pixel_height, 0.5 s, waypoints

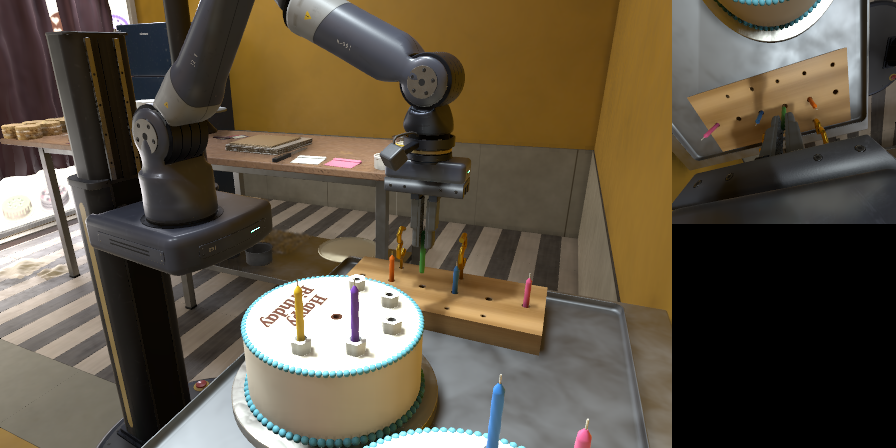R 123 261 635, -1 100 0, -90 -1 43, 7. Base. Camera 378, -1 35 94, 100 2 0

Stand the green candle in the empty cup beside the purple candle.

R403235186500501500500
